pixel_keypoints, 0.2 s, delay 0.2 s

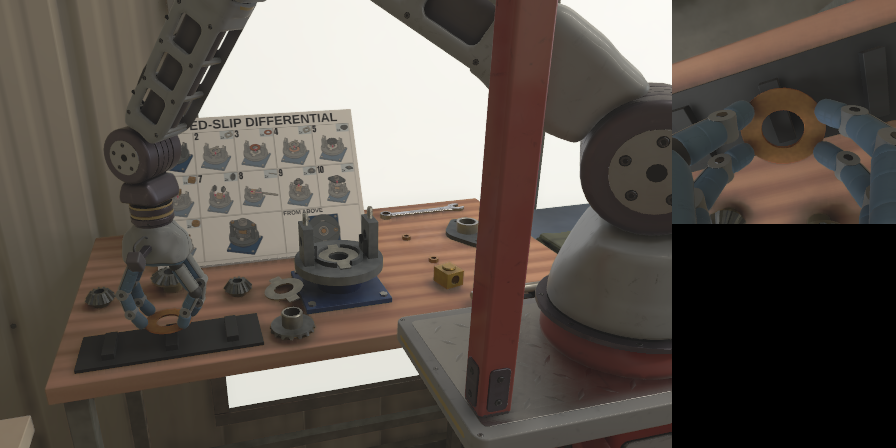R -256 134 879, 2 93 37, -100 1 3, 44, tips 19 -29 147, 18 31 147, -18 32 147, -18 -33 147. Base. Camera 496, -2 -93 -37

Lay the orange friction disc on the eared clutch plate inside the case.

R360444510383557503354553515t500510497i500483495m500482495r500519495
